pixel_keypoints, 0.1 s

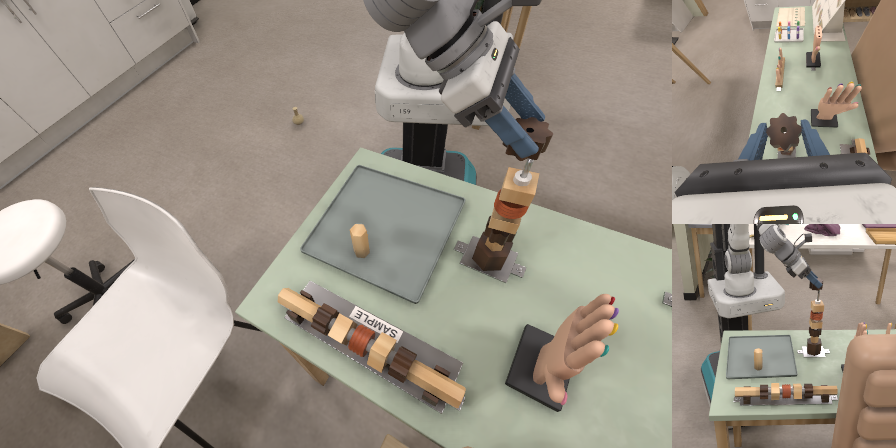R 235 -114 437, 74 58 34, -41 79 -46, 47. Camera 656, -14 -56 -82

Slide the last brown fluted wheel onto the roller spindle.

R644251501706335495699382506
